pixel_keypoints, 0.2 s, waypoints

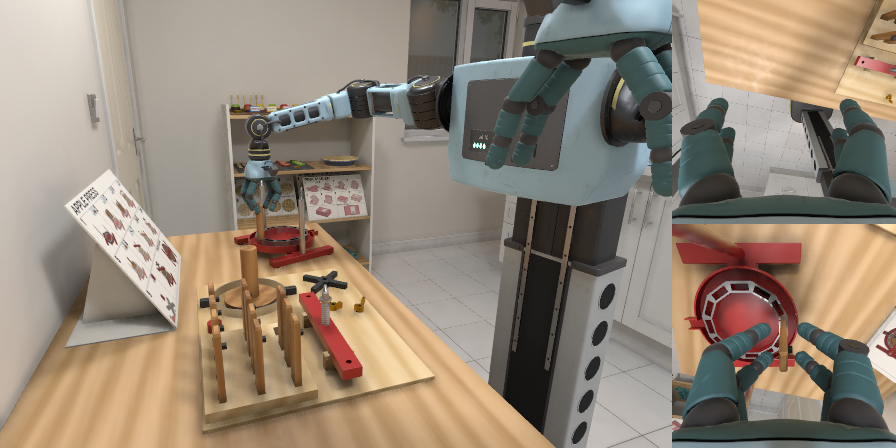R -210 -50 1168, -1 96 28, -80 17 -58, 26, tips 19 -21 131, 19 22 131, -19 21 131, -19 -20 131. L 194 -49 325, 0 96 28, -51 -24 82, 112, tips 19 66 131, 19 -66 131, -19 -66 131, -19 66 131. Base. Camera 1212, 0 -96 -28

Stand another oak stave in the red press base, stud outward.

R423408499432470497419473502t500500500i500498500m500500500r500500500 L771154500 B500500500
